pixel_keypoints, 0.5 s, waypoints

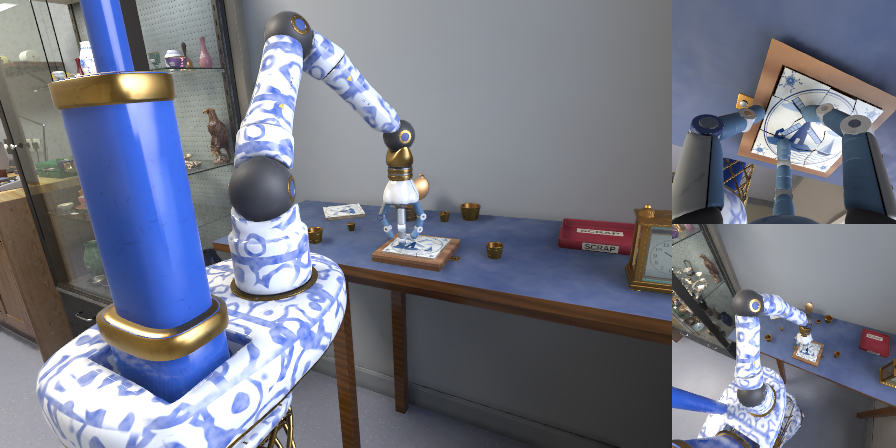R 168 31 1029, 8 95 31, 78 13 -62, 48, tips 0 -33 146, 28 16 146, -27 15 146. Base. Camera 399, -8 -95 -31

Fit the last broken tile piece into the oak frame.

R563448500543512517588523482t500469500i526516500m473516500
